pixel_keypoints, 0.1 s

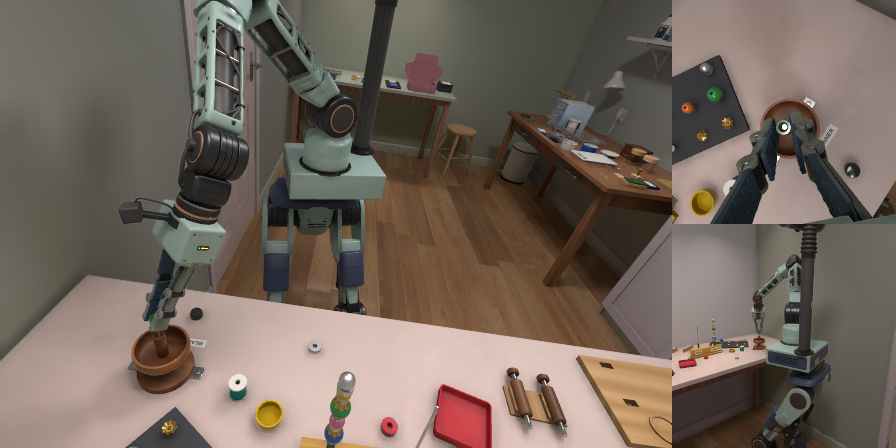R -288 145 553, -43 88 23, -68 -48 56, 16. Base. Camera 1389, 13 -82 -55

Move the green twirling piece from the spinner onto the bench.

R344522478324629482317611478 B500500500
